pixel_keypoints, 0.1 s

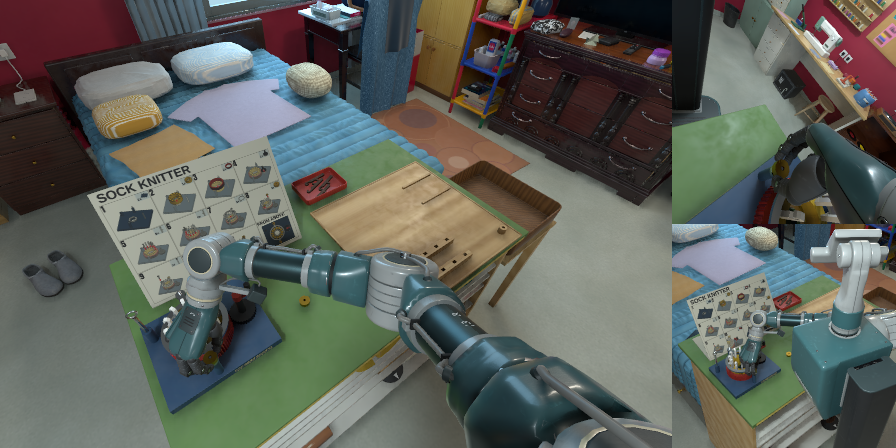R -244 258 644, 0 67 74, -43 67 -61, 18, tips 14 30 124, 24 62 125, 7 64 125, -10 40 61, -21 39 55. Base. Head -20 47. Camera 745, 0 -68 -73

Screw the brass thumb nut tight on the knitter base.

R354656499380691489368702510t502517495i499493498m500492497r500501498l500500498 B500500500
